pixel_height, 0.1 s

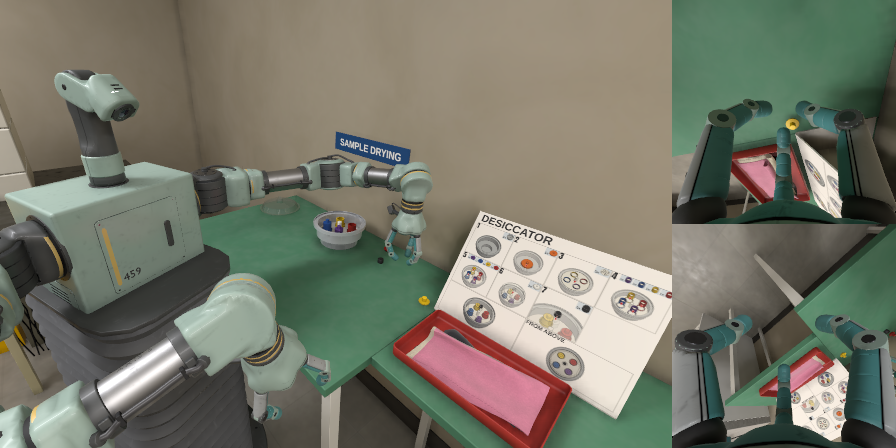R -60 480 379, 18 92 35, 44 -39 81, 80, tips 0 -48 147, 41 24 147, -42 24 147. L 217 503 828, -1 100 0, 56 0 83, 32, tips 0 24 147, 21 -12 146, -21 -13 146. Base. Camera 616, 1 44 90, 100 -3 0

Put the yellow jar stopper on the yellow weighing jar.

R291381136500500500501t500500500i500500500m500500500 L414263107500508500500t500500500i501500500m500500500 B500500500
